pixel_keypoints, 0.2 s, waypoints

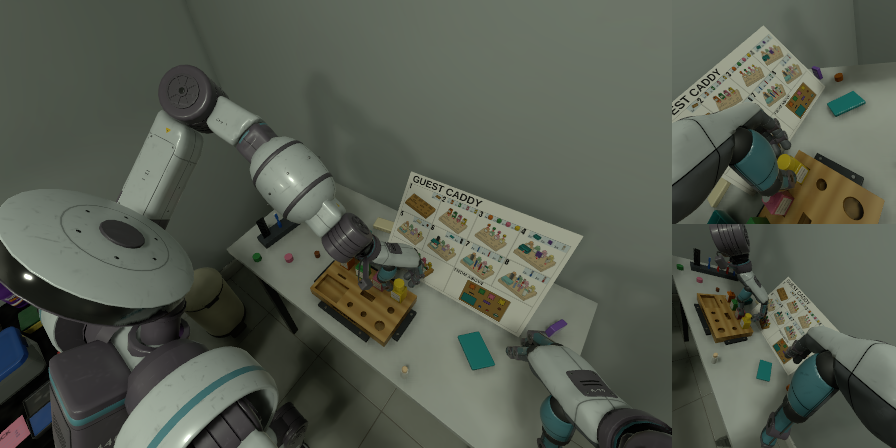R 307 272 472, 13 65 75, 10 -76 65, 119, tips 21 -14 152, 30 130 154, 6 130 155. L 169 154 800, 14 66 74, -94 31 -11, 37, tips 22 -29 153, 34 -87 155, 9 -87 155. Camera 1634, -13 -65 -74

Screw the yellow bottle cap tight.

R727726501t500500500i500500500 L564546499556593493569577507t500500500i500499500m500500500
